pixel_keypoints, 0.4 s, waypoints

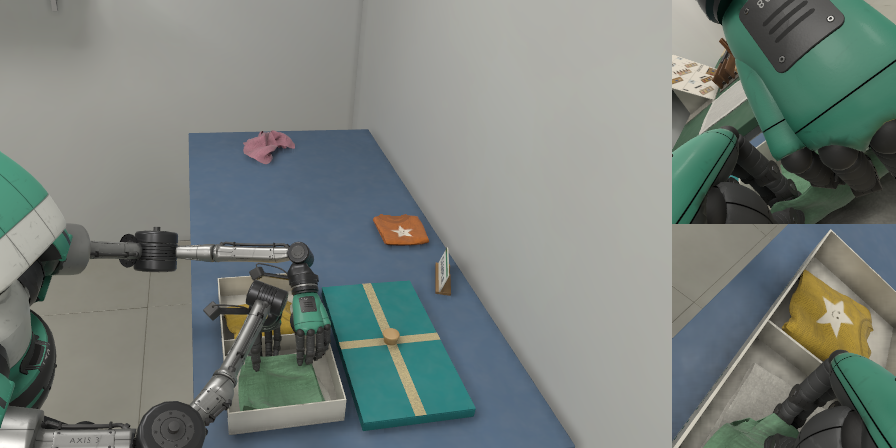R -170 292 1264, -2 95 31, -23 -30 92, 0, tips 15 36 125, 21 50 125, 6 51 126, -13 48 122, -28 49 109. L -71 289 1286, -2 95 30, -24 -30 92, 0, tips 16 -37 124, 22 -51 126, 5 -50 126, -13 -47 121, -27 -49 110. Base. Camera 990, 7 -85 -52

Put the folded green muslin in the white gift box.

R417631522419707525418700525t507542476i498477488m499486492r500500500l500500500 L464626520463694524465701525t504459477i495526486m500513493r500500500l500500500 B500500500
